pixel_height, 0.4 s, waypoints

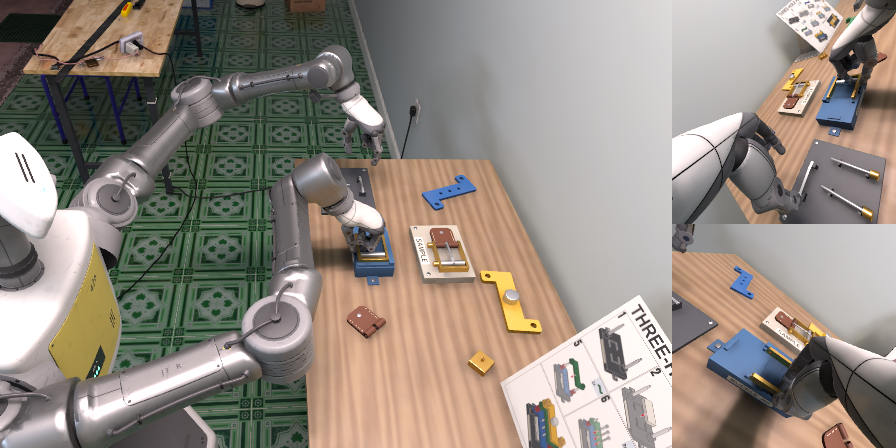R 110 820 791, -4 100 -2, 100 4 7, 0, tips 17 40 134, 18 60 135, 7 48 68, -11 47 60. L 118 758 1053, 0 100 0, -87 0 50, 37, tips 13 -14 134, 16 -87 136, 7 -47 80, -11 -43 72. Base. Camera 870, 5 69 72, 100 -7 0

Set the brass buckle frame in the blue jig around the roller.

R358247050500500500509t499493500i499508500m500498506r500497507 L360154113500500500499t500499500i500500500m500501500r500500500 B500500500
